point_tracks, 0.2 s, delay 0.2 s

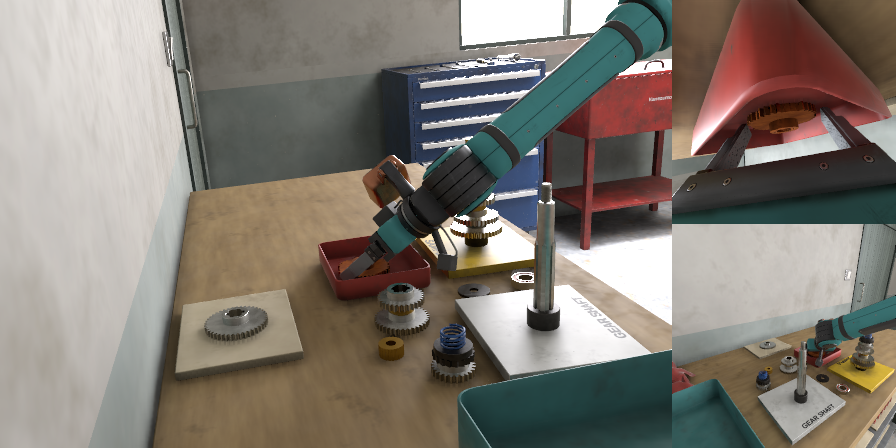R 47 65 1007, -59 57 58, -50 31 -81, 97. Camera 402, -8 -95 -32
0: (410.8, 221.0, 0.937)
1: (378.7, 249.6, 1.054)
2: (346.2, 275.6, 0.959)

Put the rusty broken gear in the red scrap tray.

0: (409.7, 212.0, 0.933)
1: (377.7, 241.8, 1.050)
2: (345.0, 267.2, 0.955)
